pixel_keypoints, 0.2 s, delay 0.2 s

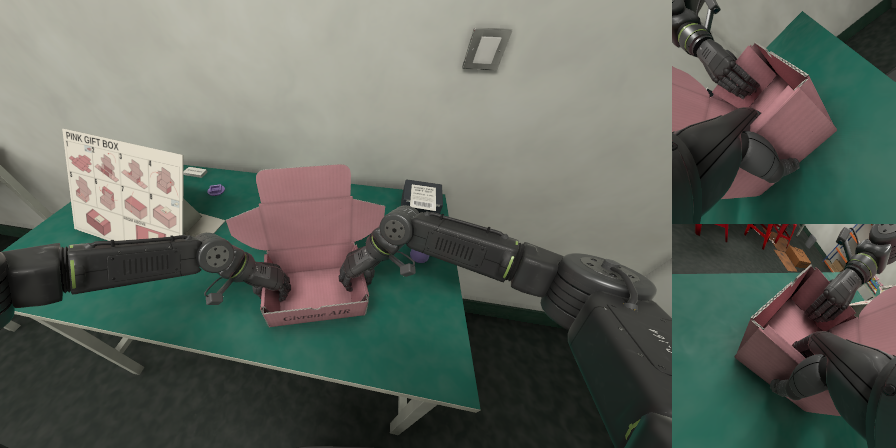R 61 148 646, 14 68 72, -98 18 2, 24, tips 14 30 105, 18 66 106, 3 66 107, -11 65 103, -24 77 91. L -154 178 643, -5 68 73, -99 4 -11, 20, tips 14 -25 104, 18 -58 105, 4 -58 106, -11 -57 101, -24 -53 92. Base. Camera 603, 0 -70 -71

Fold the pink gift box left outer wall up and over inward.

R520544503528587502519589502t500508497i502490501m500495502r498485500l500500500 L432569517431612510442610508t504467482i499522491m500516493r500503499l501503499 B500500500
